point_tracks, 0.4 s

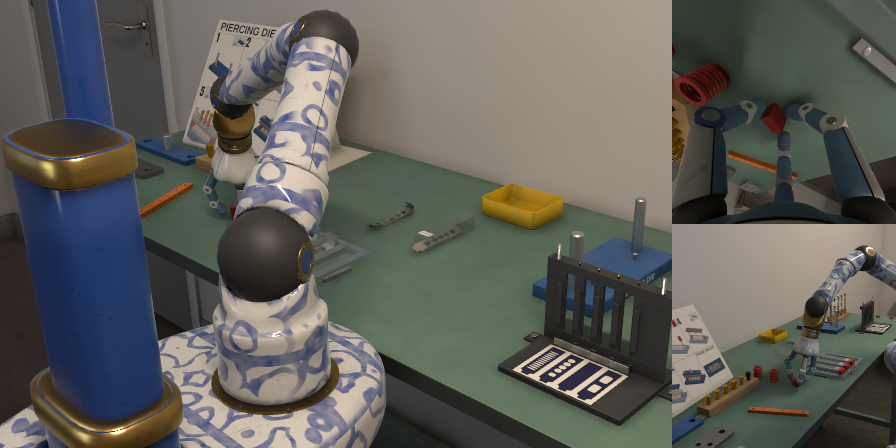R -180 -23 1698, -2 77 64, -72 43 -54, 35, tips 0 -32 147, 11 6 147, -28 16 147. Base. Camera 663, -4 -92 -40
0: (235.1, 157.7, 1.621)
1: (249.7, 204.1, 1.713)
2: (226.5, 216.7, 1.683)
3: (0.000, -0.032, 0.147)
4: (0.011, 0.006, 0.147)
5: (-0.028, 0.016, 0.147)
base: (0.000, 0.000, 0.000)

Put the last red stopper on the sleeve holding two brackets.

0: (235.0, 157.8, 1.621)
1: (246.4, 206.0, 1.709)
2: (229.8, 215.0, 1.687)
3: (0.000, -0.022, 0.147)
4: (0.007, 0.004, 0.147)
5: (-0.020, 0.012, 0.147)
